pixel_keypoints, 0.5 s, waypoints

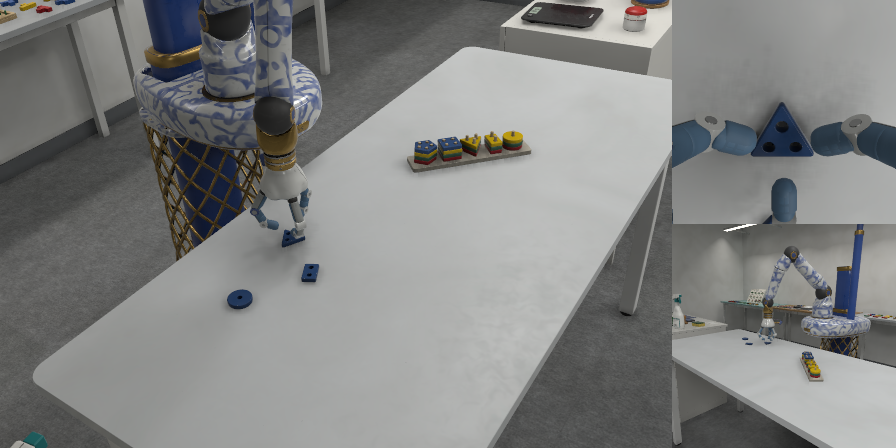R -92 8 1410, 7 81 58, 100 -2 -9, 40, tips 0 -28 132, 24 14 133, -24 14 133. Base. Camera 833, -7 -82 -57

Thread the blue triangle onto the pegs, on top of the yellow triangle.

R449449511442524510469523510t500500500i500500500m500500500 B500500500
